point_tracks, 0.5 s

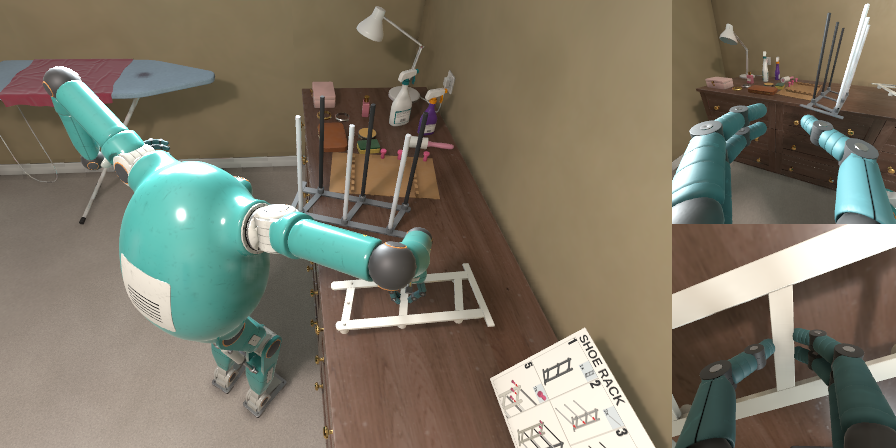R 206 223 1224, -5 76 64, -99 -15 9, 16, tips 0 -17 144, 12 16 147, -12 16 146. L -616 -265 1470, 93 -19 32, 36 69 -63, 38, tips 0 28 145, 12 -27 147, -12 -27 146. Base. Camera 1105, 4 -69 -72
0: (410.2, 269.5, 1.147)
1: (409.3, 298.0, 1.222)
2: (397.3, 296.0, 1.226)
3: (0.000, -0.017, 0.144)
4: (0.012, 0.016, 0.147)
5: (-0.012, 0.016, 0.146)
10: (128.2, 154.2, 1.431)
11: (165.2, 154.3, 1.451)
12: (163.7, 145.1, 1.488)
13: (0.000, 0.028, 0.145)
14: (0.012, -0.027, 0.147)
15: (-0.012, -0.027, 0.146)
base: (0.000, 0.000, 0.000)

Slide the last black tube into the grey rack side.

0: (412.2, 262.1, 1.123)
1: (408.7, 291.1, 1.200)
2: (401.5, 290.0, 1.202)
3: (0.000, 0.020, 0.120)
4: (0.012, -0.015, 0.130)
5: (-0.012, -0.015, 0.129)
10: (128.2, 154.3, 1.432)
11: (165.2, 154.3, 1.452)
12: (163.7, 145.1, 1.488)
14: (0.012, -0.026, 0.146)
